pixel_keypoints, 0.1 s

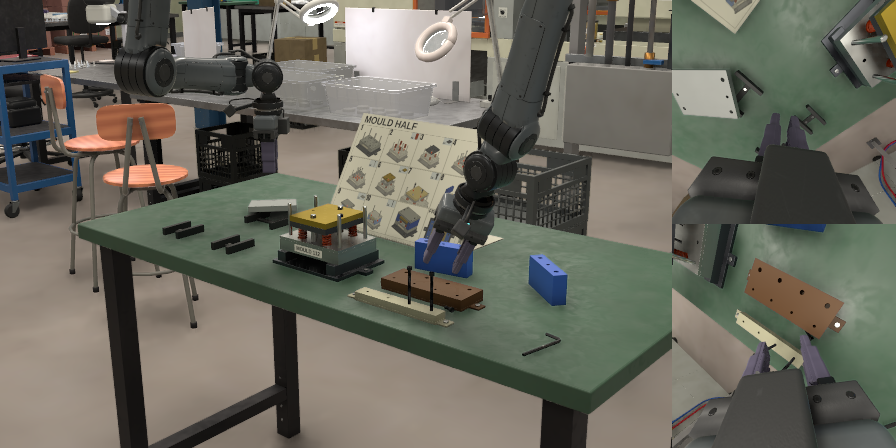R 193 63 1587, -31 75 59, 94 34 6, 45. L -151 -132 2025, 2 96 29, -15 29 -95, 14. Base. Camera 622, -2 -96 -29

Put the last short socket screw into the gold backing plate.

R626481506588553505623571499 L432336500 B500500500
